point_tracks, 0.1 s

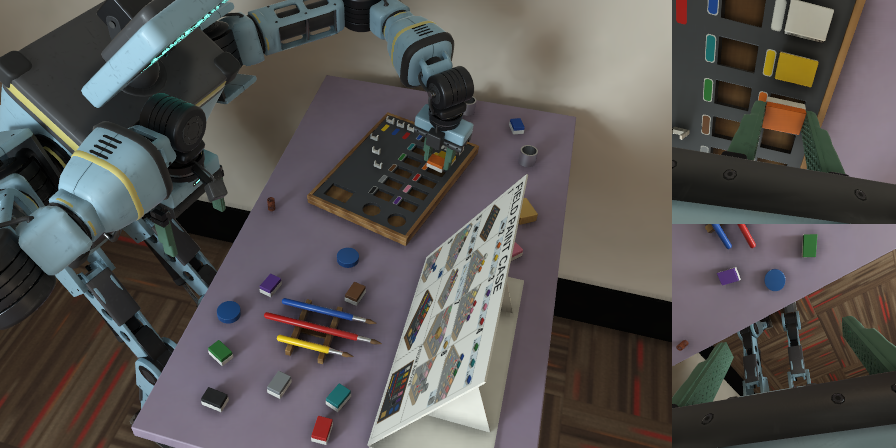R -229 2 1157, 1 70 71, -54 61 -59, 110. L 222 -141 1544, 0 59 81, 84 44 -32, 37. Base. Camera 1060, -1 -70 -71
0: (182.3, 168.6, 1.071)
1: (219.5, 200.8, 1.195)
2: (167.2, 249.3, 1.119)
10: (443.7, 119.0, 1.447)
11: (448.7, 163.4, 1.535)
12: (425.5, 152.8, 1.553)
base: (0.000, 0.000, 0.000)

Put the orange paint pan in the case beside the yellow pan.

10: (444.2, 122.9, 1.447)
11: (441.0, 161.9, 1.544)
12: (432.9, 158.0, 1.550)
